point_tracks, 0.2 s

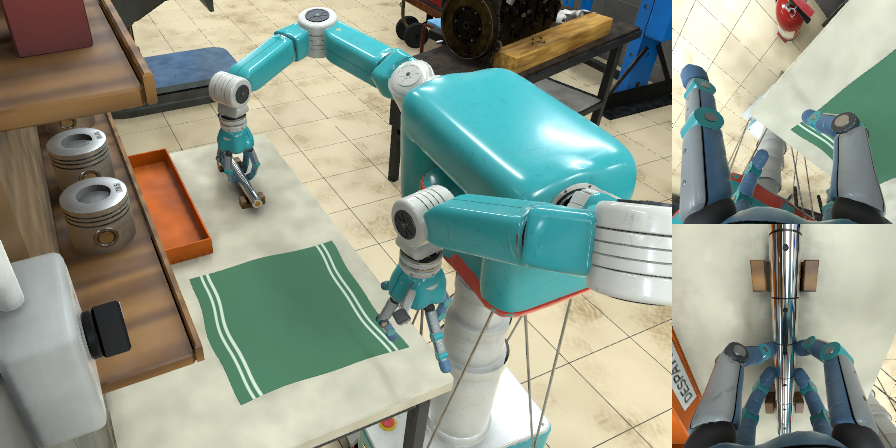R -229 -119 1447, -1 79 61, 94 21 -26, 30, tips 0 -20 123, 23 0 123, 0 23 123, -21 0 122. L 118 159 941, 0 79 61, -92 24 -32, 56, tips 0 34 123, 93 0 112, 0 -35 123, -92 0 112. Base. Camera 814, 1 -80 -60
0: (233.2, 127.6, 1.374)
1: (228.5, 170.7, 1.454)
2: (247.6, 174.7, 1.441)
3: (0.000, -0.020, 0.123)
4: (0.023, 0.000, 0.123)
5: (0.000, 0.023, 0.123)
6: (-0.021, 0.000, 0.122)
10: (418.4, 267.6, 0.868)
11: (389.9, 333.7, 0.929)
12: (433.3, 319.0, 0.953)
13: (0.000, 0.034, 0.123)
14: (0.093, 0.000, 0.112)
15: (0.000, -0.035, 0.123)
16: (-0.092, 0.000, 0.112)
base: (0.000, 0.000, 0.000)

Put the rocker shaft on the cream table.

0: (233.0, 117.7, 1.353)
1: (230.8, 162.5, 1.431)
2: (244.5, 165.4, 1.422)
3: (0.000, 0.006, 0.107)
4: (-0.013, 0.000, 0.099)
5: (0.000, -0.012, 0.100)
6: (0.012, 0.000, 0.099)
10: (418.4, 267.6, 0.868)
11: (394.2, 332.2, 0.931)
12: (429.2, 320.3, 0.951)
13: (0.000, 0.028, 0.123)
14: (0.096, 0.000, 0.108)
15: (0.000, -0.029, 0.123)
16: (-0.096, 0.000, 0.108)
